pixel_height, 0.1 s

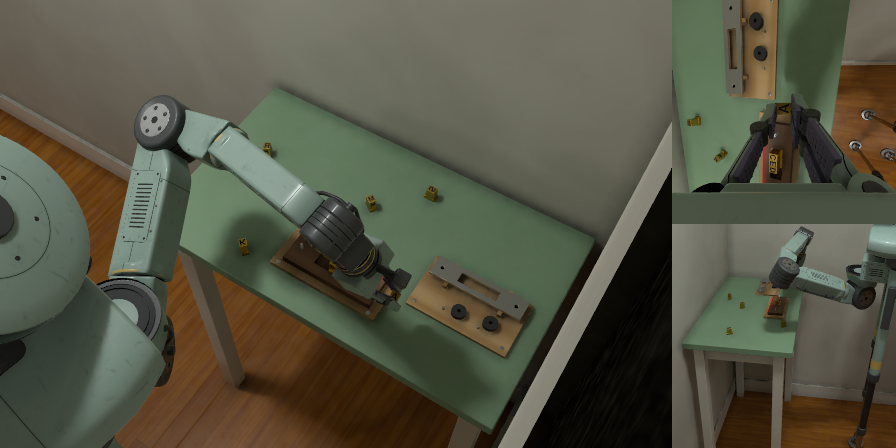R 72 1079 596, 38 92 9, -49 28 -83, 17. Base. Camera 1195, -1 83 56, 100 2 0

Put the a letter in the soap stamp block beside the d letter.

R364271115501502504494 B500500500
